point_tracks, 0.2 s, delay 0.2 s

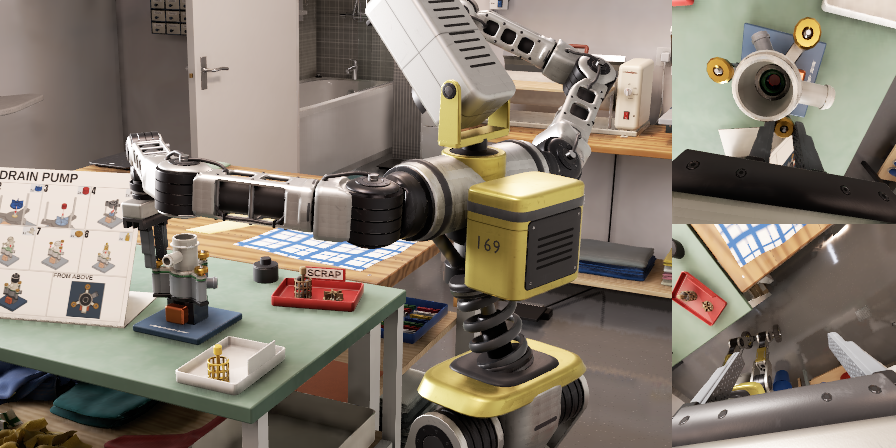R 255 -228 2060, 0 96 27, 74 -18 65, 110. L -336 65 1849, 4 96 27, -47 26 -85, 24. Base. Camera 704, 0 -96 -27
0: (460.0, 55.3, 2.028)
1: (436.9, 117.1, 2.018)
2: (477.9, 110.1, 2.103)
10: (149.1, 195.7, 1.817)
11: (147.8, 261.5, 1.831)
12: (162.4, 254.7, 1.868)
base: (0.000, 0.000, 0.000)

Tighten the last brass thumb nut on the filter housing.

0: (460.0, 55.3, 2.027)
1: (436.9, 117.0, 2.018)
2: (477.9, 110.1, 2.103)
10: (149.2, 195.7, 1.817)
11: (145.0, 262.6, 1.825)
12: (165.1, 253.6, 1.874)
